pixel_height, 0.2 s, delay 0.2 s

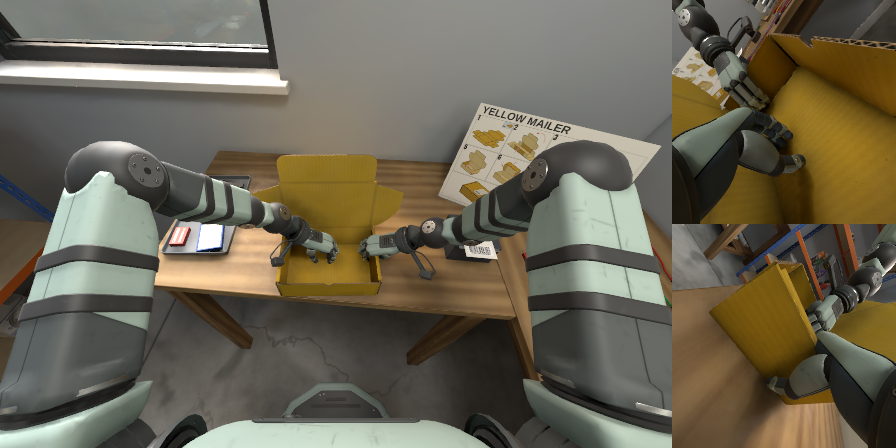R 96 603 357, -16 96 22, -98 -17 3, 11, tips 11 24 105, 17 47 104, 4 49 104, -11 49 102. L -38 607 354, 1 100 3, -100 1 -4, 24, tips 14 -20 105, 18 -58 106, 3 -56 105, -10 -57 102. Base. Head 0 52. Camera 623, 0 78 62, 100 0 0

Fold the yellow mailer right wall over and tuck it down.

R370257017515501492489t505534484i500487495m500493497r501497499 L321259013500500500497t499498500i500502500m500501500
